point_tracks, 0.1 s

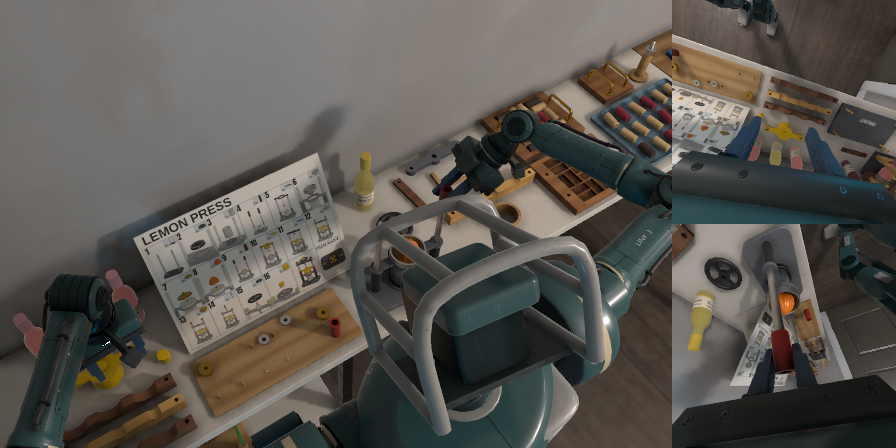R 216 -56 1327, -63 61 49, 31 77 -55, 23. L -349 221 1061, 1 58 81, -80 49 -34, 62. Base. Camera 1321, -1 -58 -81
0: (485.6, 156.5, 1.269)
1: (437.4, 187.4, 1.339)
2: (446.0, 203.4, 1.315)
10: (96.5, 325.7, 0.964)
11: (95.4, 374.0, 1.047)
12: (141.7, 345.7, 1.075)
base: (0.000, 0.000, 0.000)

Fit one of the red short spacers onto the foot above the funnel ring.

0: (485.2, 157.8, 1.272)
1: (438.3, 190.7, 1.339)
2: (444.7, 202.5, 1.322)
